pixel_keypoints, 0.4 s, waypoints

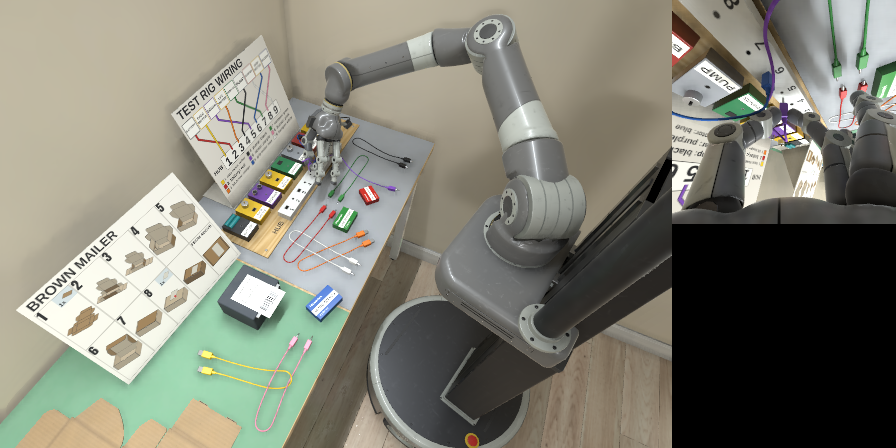R -78 -196 1234, -35 77 53, 54 63 -56, 5, tips 0 -15 175, 30 94 177, 0 13 177, -30 95 176. Base. Camera 1777, 0 -58 -82

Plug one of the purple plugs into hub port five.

R487360505474407504476411508t500521490i500500500m500466481r500501500 B500500500
